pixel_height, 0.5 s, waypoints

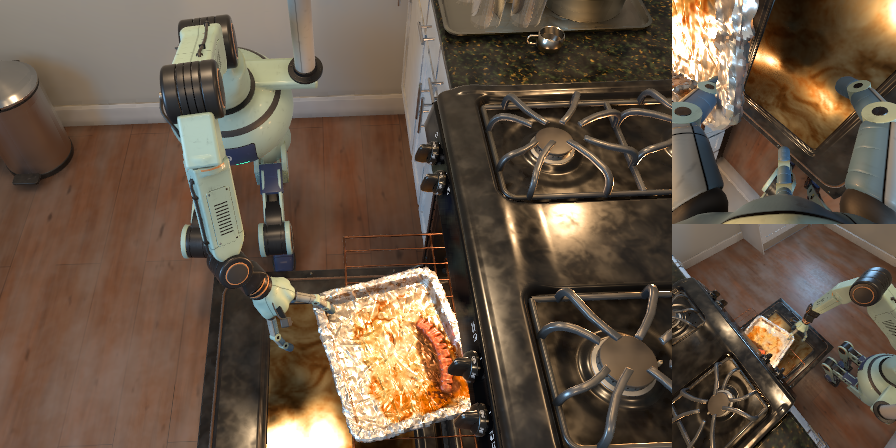R -99 1245 671, 52 85 -1, -85 52 1, 126, tips 0 -72 146, 61 35 147, -61 35 147. Camera 1467, -2 80 60, 100 2 0

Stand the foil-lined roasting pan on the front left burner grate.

R283318221500500500497t500505502i500500500m500500500
